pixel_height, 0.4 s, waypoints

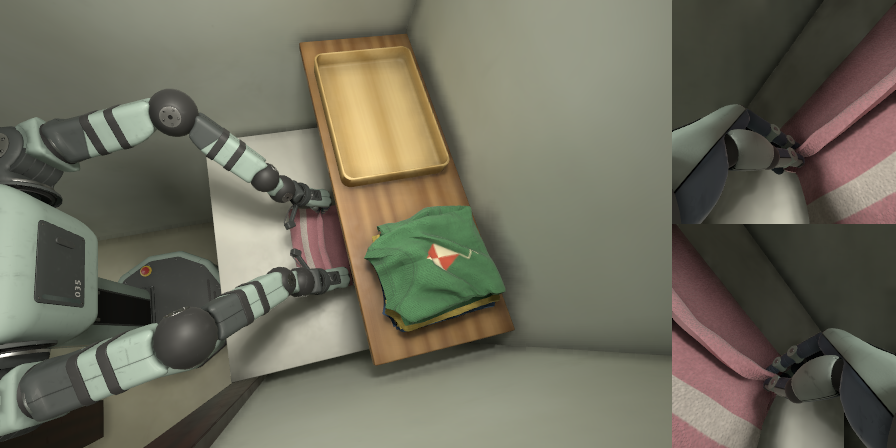R 93 927 147, 6 100 2, 97 -6 23, 0, tips 14 32 105, 20 44 106, 3 43 105, -11 38 102. L 46 929 357, 7 100 2, -98 7 -20, 0, tips 13 -32 106, 18 -45 106, 3 -43 106, -11 -38 102. Base. Camera 965, 9 94 32, 99 -10 0

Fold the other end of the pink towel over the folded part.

R335277038500500500531t499479500i499524501m501522501r500529501 L320209036500500500531t500521498i499477499m500478500r500472501 B500500500
